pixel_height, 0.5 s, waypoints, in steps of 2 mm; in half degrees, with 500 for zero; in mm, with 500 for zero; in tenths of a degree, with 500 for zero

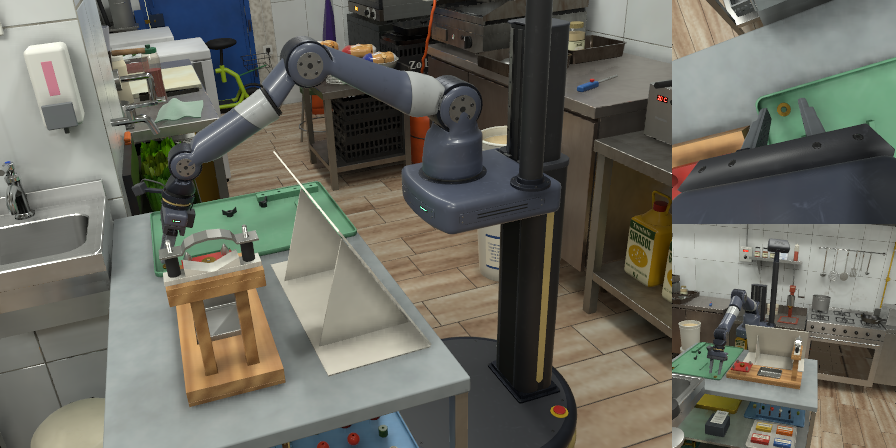R -446 659 1279, -36 93 -9, -29 -1 96, 42. Base. Camera 1556, -4 43 90, 100 8 0

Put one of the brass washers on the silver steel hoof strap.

R164254447499500500497
